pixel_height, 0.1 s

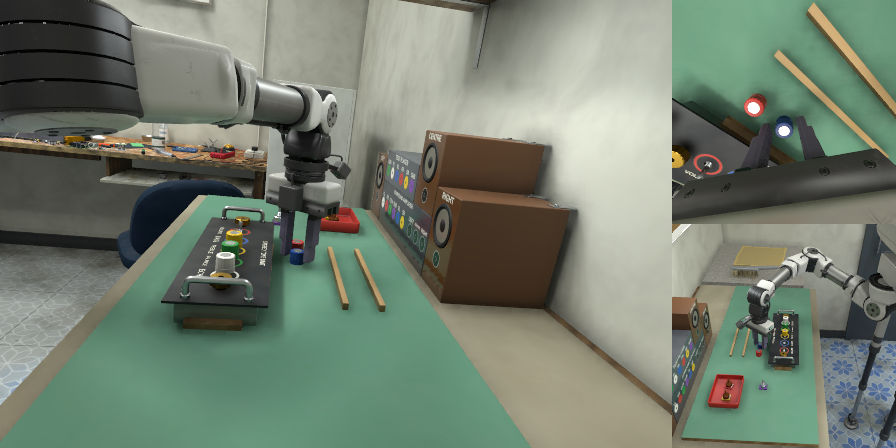R -36 235 638, 0 100 -1, 87 0 -49, 35. Base. Camera 272, 3 27 96, 99 -12 0

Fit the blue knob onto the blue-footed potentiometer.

R296252032 B500500500
